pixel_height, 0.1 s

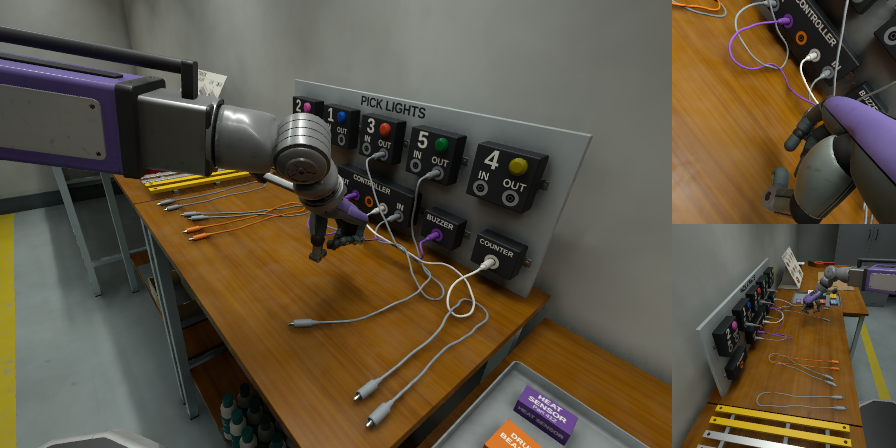R 7 319 498, -4 100 -6, 54 7 84, 6, tips 17 30 104, 18 65 105, 7 36 87, -9 31 78, -18 33 70. Base. Camera 390, 3 46 89, 100 -6 0

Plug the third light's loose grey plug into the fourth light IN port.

R326270058497469501501t500500500i500500500m499500499r500500499l501500500 B500500500
